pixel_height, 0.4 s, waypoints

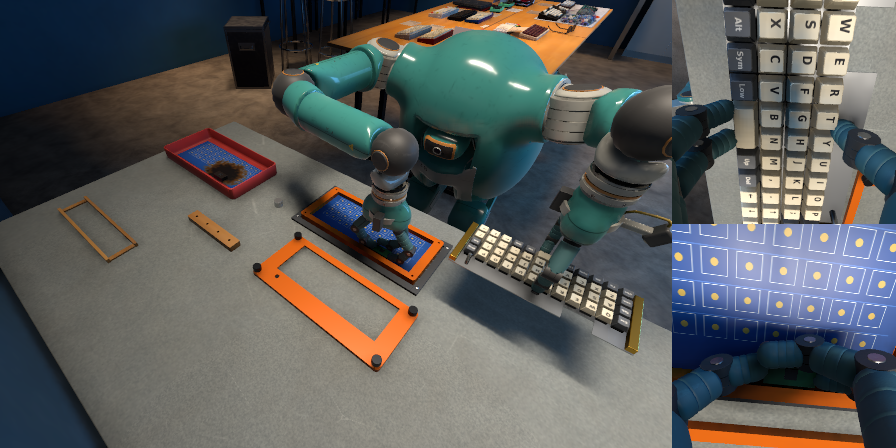R 99 492 432, 3 100 2, 87 -1 -49, 10, tips 0 -18 129, 12 -7 124, -12 25 131. L 328 379 304, 2 100 2, -64 3 -77, 66, tips 0 42 145, 12 -41 146, -12 -41 146. Base. Camera 501, 1 69 72, 100 -1 0

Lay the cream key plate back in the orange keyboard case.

R380249012500500500510t500494500i500510501m500506501 L547265124500500500486t500471493i500524495m500524495 B501500500
